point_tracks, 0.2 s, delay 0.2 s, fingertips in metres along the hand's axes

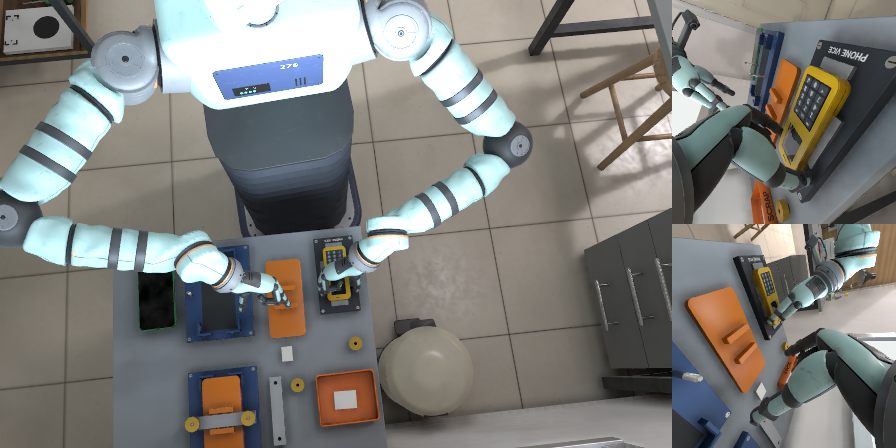R -140 161 1083, 5 70 71, 99 -10 3, 55, tips 12 -7 104, 13 84 105, 5 37 62. L 6 141 1155, 5 68 73, 99 -11 4, 38, tips 13 -5 104, 13 -73 106, 5 -37 61. Camera 1179, 0 -26 -97
0: (254.9, 265.1, 0.998)
1: (245.2, 306.6, 1.082)
2: (283.0, 302.5, 1.085)
3 thumb: (0.012, -0.007, 0.104)
4 index: (0.013, 0.084, 0.105)
5 middle: (0.005, 0.037, 0.062)
10: (335.3, 253.3, 1.067)
11: (351.6, 288.3, 1.156)
12: (324.4, 291.6, 1.153)
13 thumb: (0.013, -0.005, 0.104)
14 index: (0.013, -0.073, 0.106)
15 middle: (0.005, -0.037, 0.061)

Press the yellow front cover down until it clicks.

3 thumb: (0.013, -0.006, 0.105)
4 index: (0.013, 0.086, 0.105)
10: (335.4, 252.3, 1.058)
11: (351.5, 287.7, 1.147)
12: (324.8, 290.9, 1.144)
13 thumb: (0.013, -0.005, 0.105)
15 middle: (0.005, -0.036, 0.062)
